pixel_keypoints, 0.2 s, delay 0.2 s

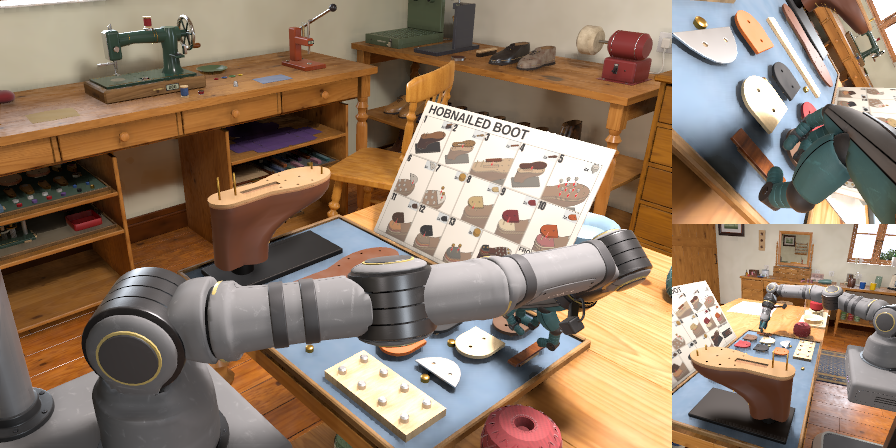R 293 175 947, 11 85 51, -64 -33 69, 13, tips 14 21 90, 14 58 91, 5 37 63. Base. Camera 609, -1 -90 -43

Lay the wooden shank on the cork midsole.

R694590506701694504679677507t500499500i500500500m501500500 B500500500
